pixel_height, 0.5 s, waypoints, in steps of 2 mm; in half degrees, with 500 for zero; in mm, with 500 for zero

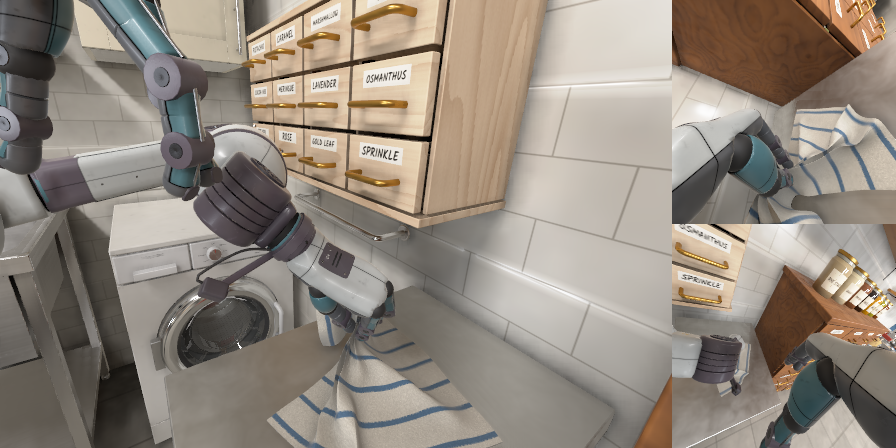R -158 31 210, 0 100 0, 98 0 -21, 119, tips 21 -14 152, 30 130 154, 6 130 155. L 44 295 378, 20 88 43, -94 4 34, 0, tips 20 -41 154, 30 -62 155, 3 -62 155. Camera 1250, 1 34 94, 100 -3 0

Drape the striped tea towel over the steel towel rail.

R100155610 L363303493531524484500t506458482i499526487m504513493
